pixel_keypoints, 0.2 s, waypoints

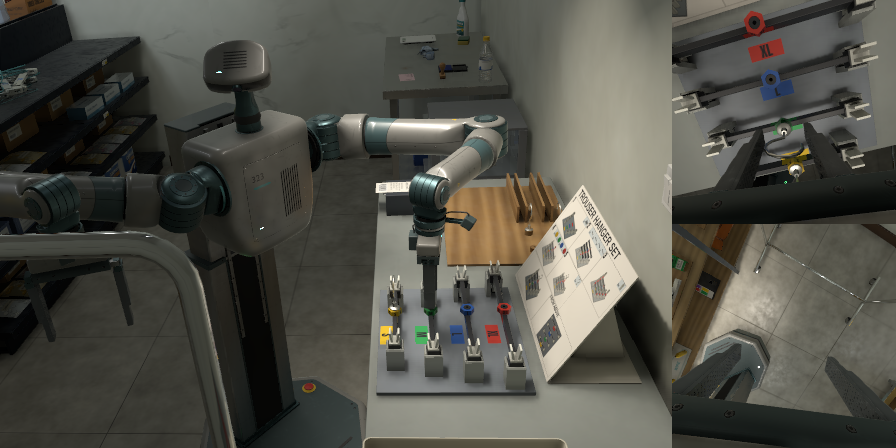R -454 187 1204, 7 88 47, -96 18 -20, 128. L 215 159 1481, 8 88 47, -19 48 -86, 60. Base. Camera 974, -8 -88 -47

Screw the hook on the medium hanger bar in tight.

R239567500296636500214662500 L592535501598610511588595490 B500500500
